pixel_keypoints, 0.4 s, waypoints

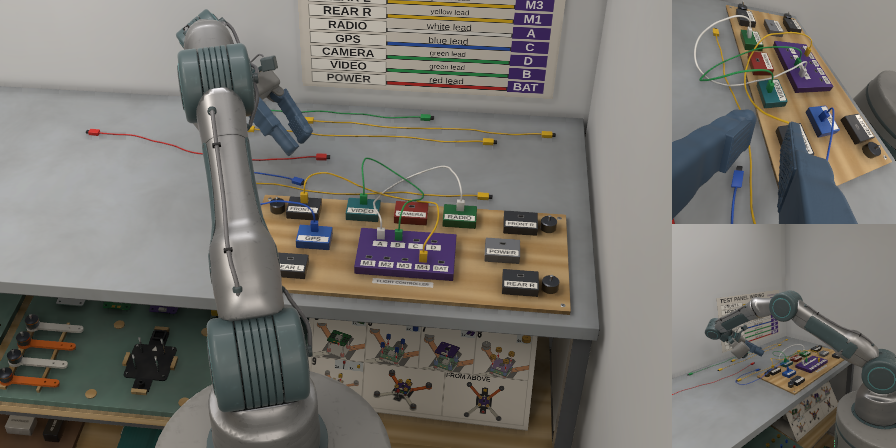R -78 -140 1817, 63 77 -5, -62 46 -64, 28. Base. Camera 1964, -3 -76 -65

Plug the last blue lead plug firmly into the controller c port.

R403359534463405530449423529 B500500500
